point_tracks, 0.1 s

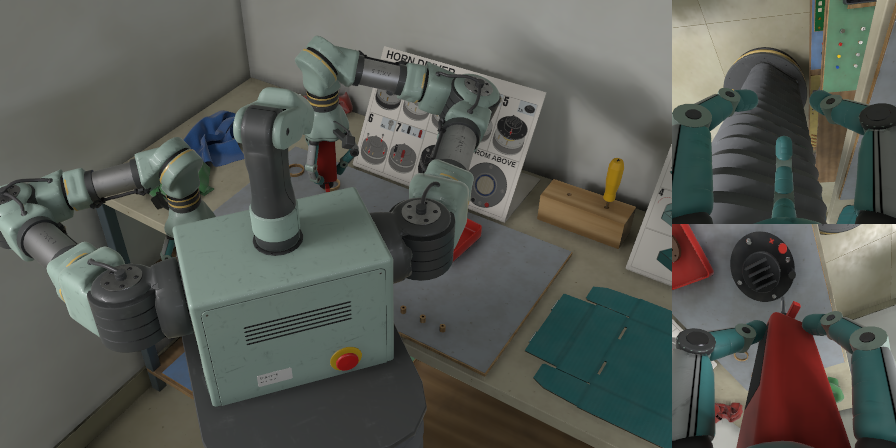R -21 -108 1577, 2 77 64, -100 3 0, 39, tips 0 -26 144, 27 12 146, -24 13 145. L -261 78 1536, 8 77 63, 19 -64 75, 55, tips 0 35 146, 31 -18 147, -31 -18 147. Base. Camera 1986, -5 -76 -64
0: (322.6, 116.8, 1.500)
1: (339.5, 167.9, 1.577)
2: (309.7, 168.9, 1.577)
3: (0.000, -0.026, 0.144)
4: (0.027, 0.012, 0.146)
5: (-0.024, 0.013, 0.145)
10: (187.6, 215.2, 1.460)
11: (206.0, 250.7, 1.564)
12: (193.5, 276.8, 1.508)
13: (0.000, 0.035, 0.146)
14: (0.031, -0.018, 0.147)
15: (-0.031, -0.018, 0.147)
base: (0.000, 0.000, 0.000)

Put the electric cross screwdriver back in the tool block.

0: (322.7, 116.3, 1.500)
1: (335.8, 167.6, 1.577)
2: (313.6, 168.3, 1.577)
3: (-0.001, -0.004, 0.134)
4: (-0.009, -0.002, 0.125)
5: (0.011, -0.004, 0.122)
10: (187.6, 215.1, 1.460)
11: (206.1, 250.5, 1.564)
12: (193.6, 276.8, 1.508)
base: (-0.003, -0.005, 0.047)
